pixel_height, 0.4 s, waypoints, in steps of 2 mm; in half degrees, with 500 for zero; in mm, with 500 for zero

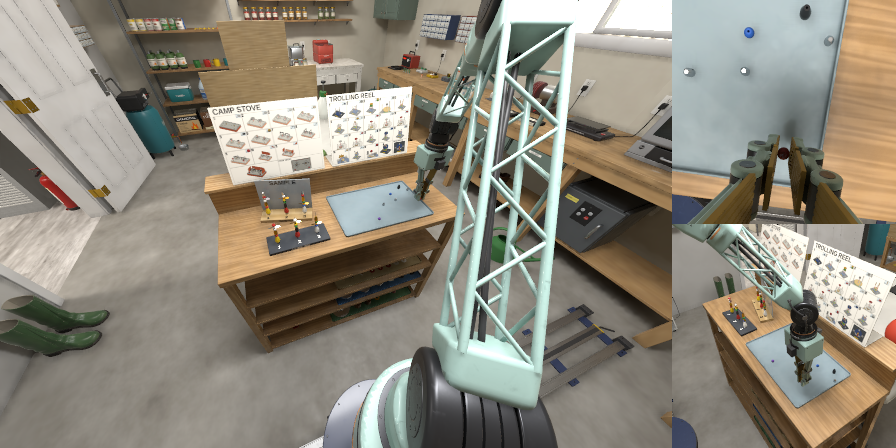R 400 646 857, 0 100 1, 94 -1 34, 13. Camera 1583, 0 70 71, 100 0 0

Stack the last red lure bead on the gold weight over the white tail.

R395194486499500500496
